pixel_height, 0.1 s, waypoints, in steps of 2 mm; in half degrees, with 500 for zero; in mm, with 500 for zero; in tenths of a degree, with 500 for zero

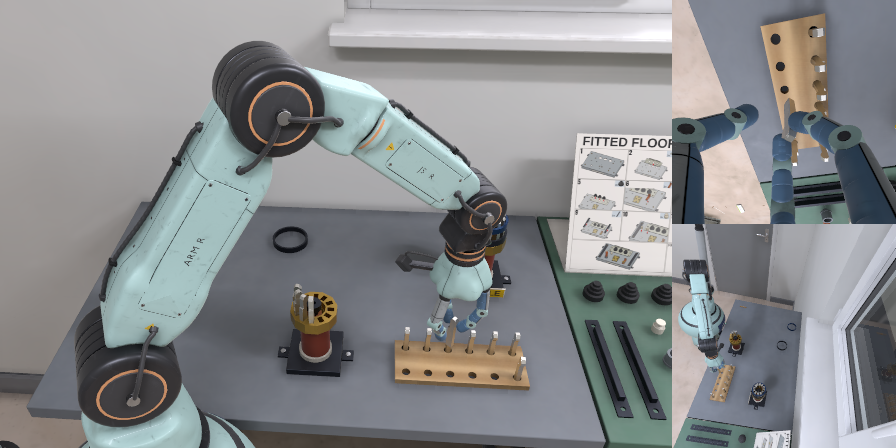R 192 742 679, 1 100 1, 69 -2 72, 25, tips 0 -34 147, 13 6 149, -12 5 149. Base. Camera 1755, 0 62 79, 100 1 0

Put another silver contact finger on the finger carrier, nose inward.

R442316511499469501485t500500500i492499497m508499497 B500500500
